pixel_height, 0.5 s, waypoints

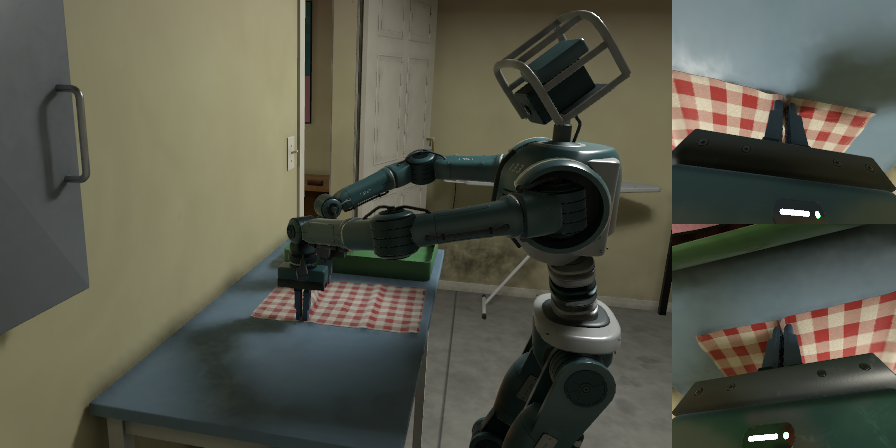R -19 547 1514, -1 100 0, 98 1 -19, 3. L -69 547 1265, -1 100 0, -98 -1 20, 6. Base. Camera 561, 0 25 97, 100 -2 0

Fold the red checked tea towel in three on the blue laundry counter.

R326276022500500499502 L303310024500500500495
